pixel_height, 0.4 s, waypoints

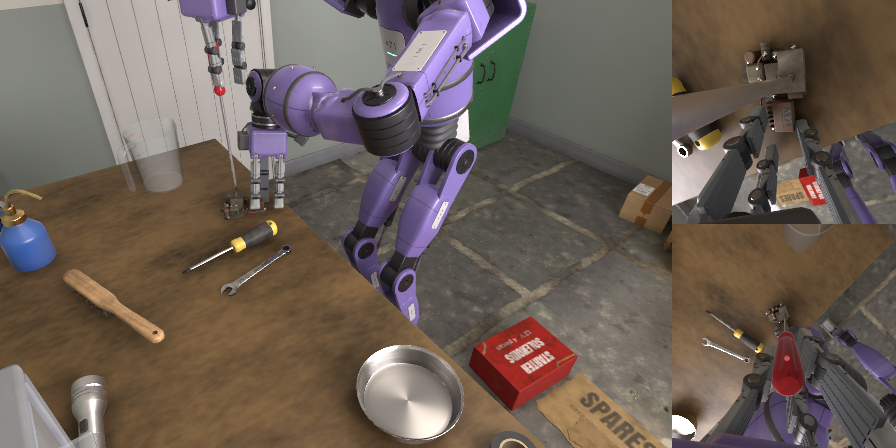R -217 299 879, 0 100 1, 44 0 90, 18. L -160 586 882, -7 97 -23, -28 20 94, 30. Camera 612, 0 60 80, 100 0 0

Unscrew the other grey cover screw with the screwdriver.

R223072311500406499482 L265197023500500499494
